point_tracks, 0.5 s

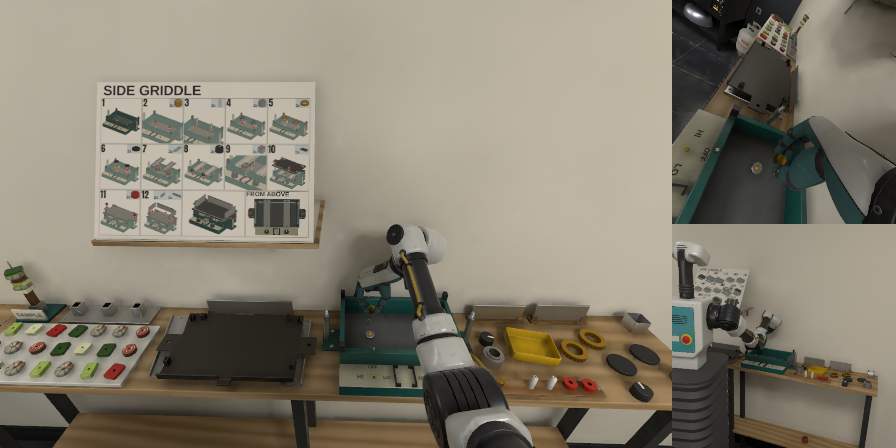R 92 212 758, 1 88 48, -96 -13 26, 10, tips 15 34 124, 23 60 125, 6 59 125, -10 43 56, -22 42 51. Base. Head -13 28. Camera 679, 0 -87 -49
0: (373.7, 268.3, 0.701)
1: (376.9, 307.5, 0.754)
2: (365.3, 305.1, 0.762)
3: (0.015, 0.034, 0.124)
4: (0.023, 0.060, 0.125)
5: (0.006, 0.059, 0.125)
6: (-0.010, 0.043, 0.056)
7: (-0.022, 0.042, 0.051)
base: (0.000, 0.000, 0.000)
head: (-0.228, 0.491)

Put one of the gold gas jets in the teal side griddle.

0: (374.1, 268.9, 0.697)
1: (375.3, 307.7, 0.752)
2: (367.5, 306.1, 0.758)
3: (0.015, 0.044, 0.121)
4: (0.023, 0.055, 0.124)
5: (0.006, 0.054, 0.123)
6: (-0.010, 0.044, 0.056)
base: (-0.001, 0.002, -0.002)
